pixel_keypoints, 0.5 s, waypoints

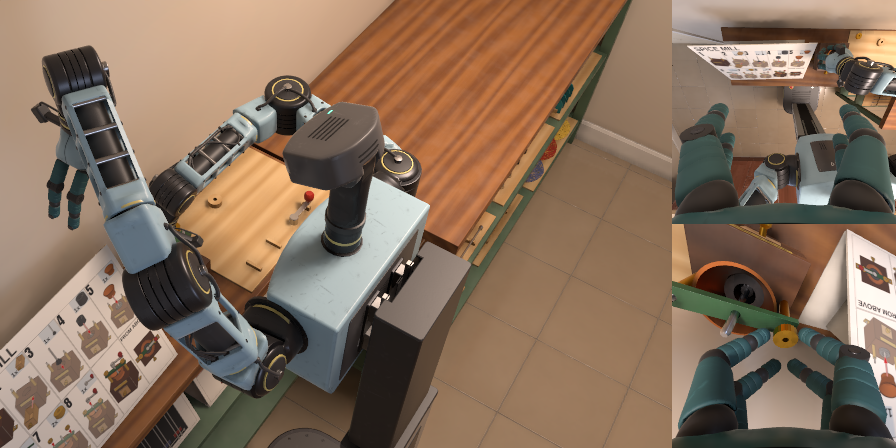R -387 68 1745, -40 57 72, -17 72 -67, 28, tips 19 -22 130, 19 23 131, -19 11 126, -19 -11 127. L -364 -53 1308, -9 65 76, 51 -62 59, 112, tips 19 66 131, 19 -66 131, -19 -66 131, -19 66 131. Base. Camera 1572, 9 -65 -76

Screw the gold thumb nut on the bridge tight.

R318486507300550489321567500t500498501i500500500m500511504r500489504 L248360500287408500228486500 B500500500
